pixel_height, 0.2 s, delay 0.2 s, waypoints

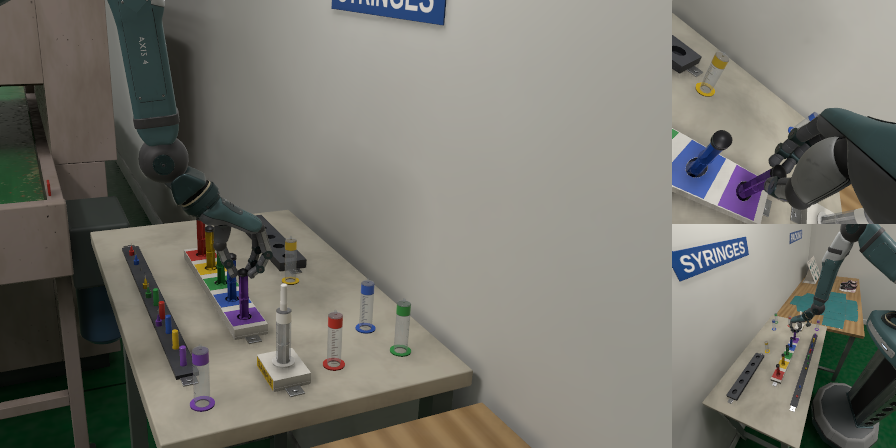R -146 487 1085, 3 100 0, 97 -3 23, 13, tips 15 33 124, 24 59 125, 6 62 125. Base. Camera 597, 1 34 94, 100 -3 0

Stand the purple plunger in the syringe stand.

R241266115500500501531t500486500i500518499m500514500 B500500500
